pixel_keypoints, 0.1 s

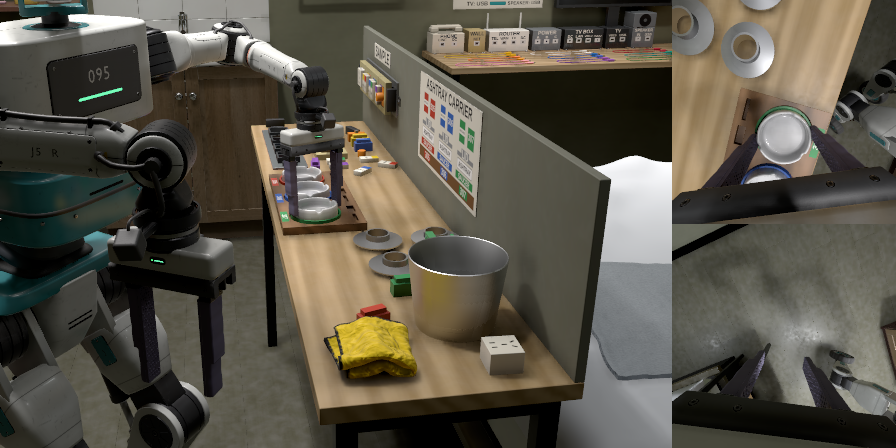R -175 171 876, 0 93 36, -93 -13 34, 70. L -44 -41 1648, 3 95 32, -83 20 -51, 95. Base. Camera 606, 0 -93 -36

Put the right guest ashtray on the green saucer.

R337581500380736500312712500 L478390497458479501500464498 B500500500
